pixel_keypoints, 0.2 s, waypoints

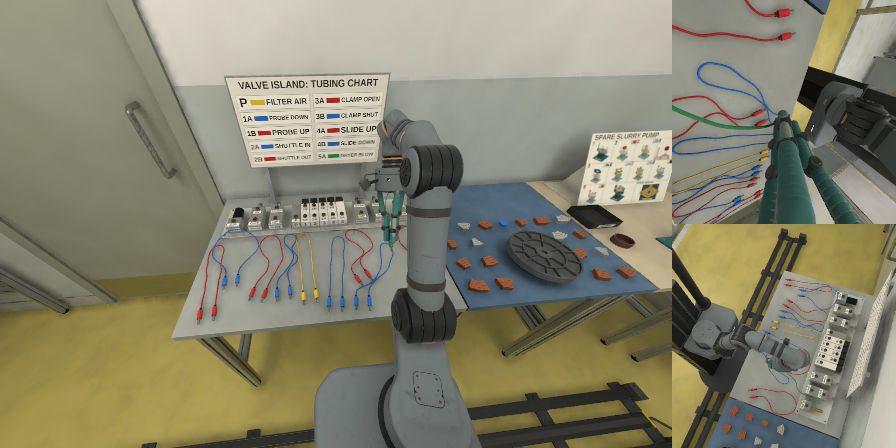R 162 39 655, 3 97 24, 88 8 -46, 14. Base. Head -5 44. Camera 631, 0 -72 -69

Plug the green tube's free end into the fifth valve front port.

R549446492543505514550507525
